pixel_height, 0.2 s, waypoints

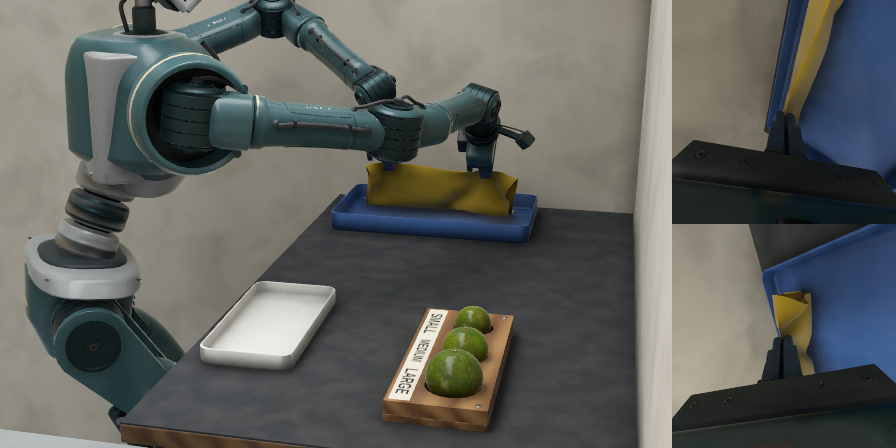R 288 507 2090, 17 74 65, -19 67 -72, 2. L 106 504 2139, 16 79 60, -19 62 -76, 2. Base. Camera 606, 0 28 96, 100 0 0

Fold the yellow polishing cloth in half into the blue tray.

R483184077497500501501 L385176080499501500499 B500500500
